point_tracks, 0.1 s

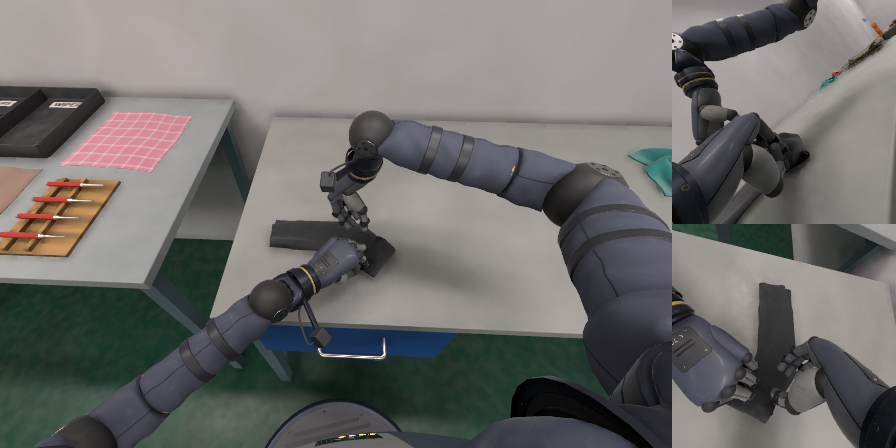R 43 3 630, 35 78 52, -68 -17 71, 28, tips 15 25 124, 21 68 125, 4 69 126, -12 69 122, -28 71 109. L 61 85 630, 53 13 84, -58 78 24, 0, tips 21 -44 80, 17 -48 125, 6 -43 74, -10 -40 66, -22 -38 60. Base. Head -12 52. Camera 1374, 0 -62 -79
0: (335.7, 176.3, 0.568)
1: (363.2, 226.2, 0.613)
2: (347.0, 222.3, 0.648)
3: (0.015, 0.025, 0.124)
4: (0.021, 0.068, 0.125)
5: (0.004, 0.069, 0.126)
6: (-0.012, 0.069, 0.122)
7: (-0.028, 0.071, 0.109)
10: (333.5, 261.4, 0.529)
11: (360.3, 265.9, 0.632)
12: (365.8, 259.0, 0.627)
13: (0.021, -0.044, 0.080)
14: (0.017, -0.048, 0.125)
15: (0.006, -0.043, 0.074)
16: (-0.010, -0.040, 0.066)
17: (-0.022, -0.038, 0.060)
base: (0.000, 0.000, 0.000)
head: (-0.209, 0.907)

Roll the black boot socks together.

0: (336.9, 176.6, 0.566)
1: (364.6, 226.7, 0.611)
2: (347.0, 222.3, 0.648)
3: (0.015, 0.021, 0.124)
4: (0.021, 0.073, 0.125)
5: (0.004, 0.073, 0.125)
6: (-0.012, 0.073, 0.122)
7: (-0.028, 0.075, 0.109)
10: (333.6, 261.5, 0.529)
11: (360.3, 265.9, 0.632)
12: (365.9, 259.0, 0.627)
13: (0.021, -0.045, 0.080)
17: (-0.023, -0.038, 0.060)
base: (0.000, 0.000, 0.001)
head: (-0.207, 0.906)
